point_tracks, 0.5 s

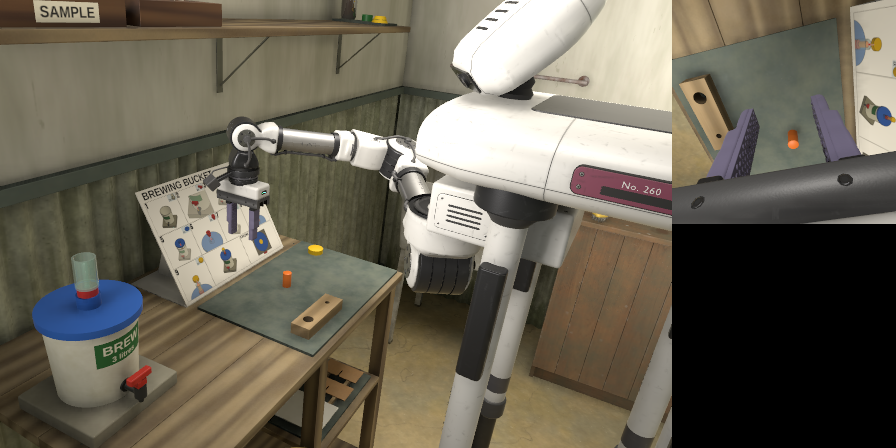R -212 16 1196, -8 92 38, -87 -25 42, 47. Base. Camera 722, 8 -92 -39
0: (242.3, 179.9, 1.150)
1: (253.6, 233.9, 1.182)
2: (230.0, 226.4, 1.210)
base: (0.000, 0.000, 0.000)

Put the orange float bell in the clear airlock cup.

0: (274.9, 193.1, 1.256)
1: (284.6, 242.3, 1.288)
2: (262.2, 235.2, 1.316)
